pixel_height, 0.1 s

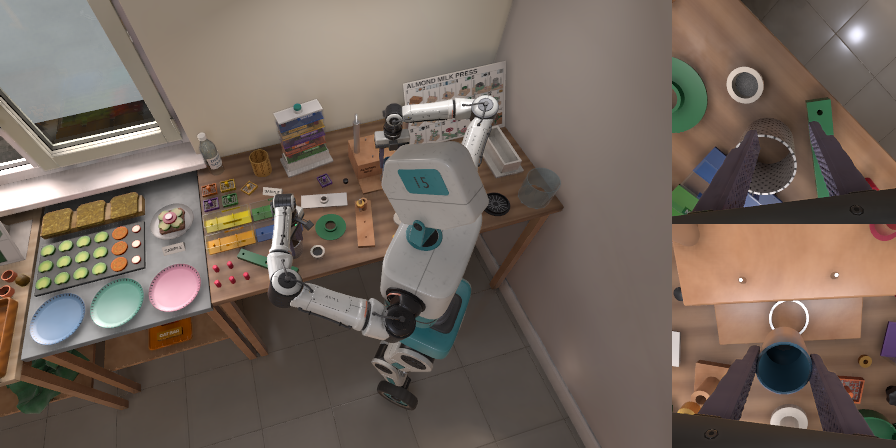R 151 1244 1090, 0 100 0, 100 0 7, 55. L -217 1263 730, 0 100 0, -37 0 -93, 57. Base. Camera 1391, -5 84 54, 100 5 0

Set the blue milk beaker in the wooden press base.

R388162119501482499496 L295244128 B500500500
